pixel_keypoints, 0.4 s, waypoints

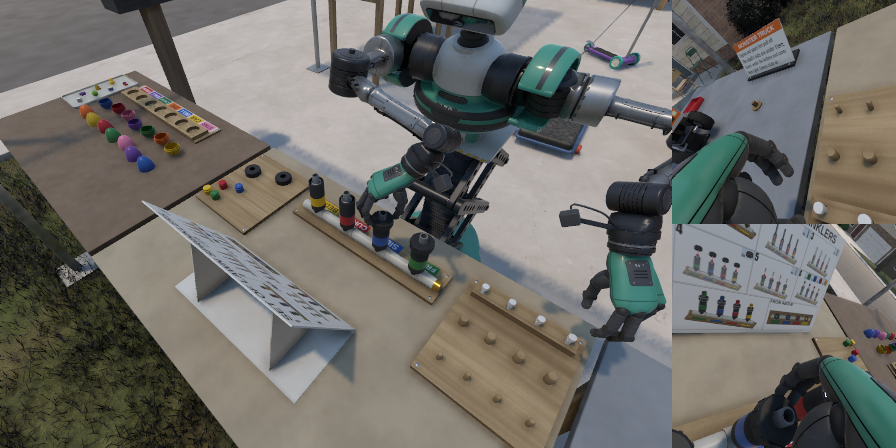R 108 -16 781, 4 68 74, -100 5 0, 47, tips 10 16 124, 25 78 125, 6 78 125, -11 43 56, -22 42 51. L 465 167 604, 4 67 74, 4 -74 67, 39, tips 15 -20 125, 24 -73 125, 6 -73 125, -10 -40 66, -21 -39 59. Base. Camera 699, -3 -68 -73

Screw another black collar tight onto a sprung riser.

R551407460564471464530473465t501493500i500507500m500507500r500499501l501499500 L797582500747613503765662497t500501500i500500501m500500500r500500499l500500500 B500500500
